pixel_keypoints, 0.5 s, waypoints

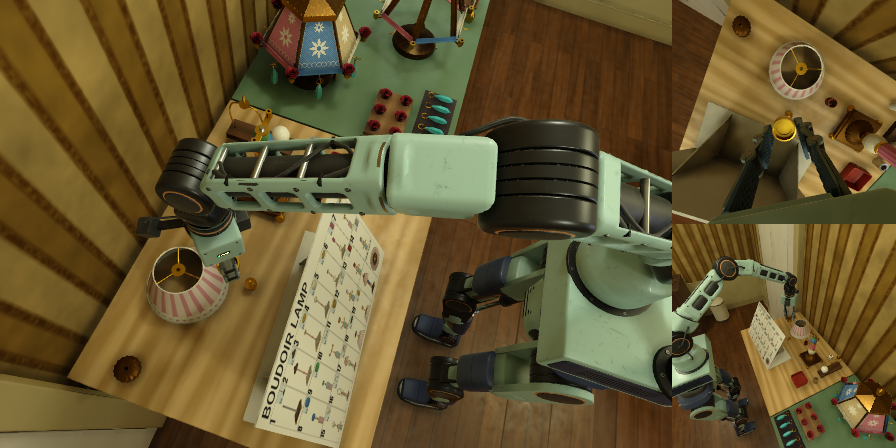R -188 64 740, -10 42 90, -42 -84 34, 38. Base. Camera 929, 11 -42 -90

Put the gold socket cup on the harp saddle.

R403312463408405466413367470
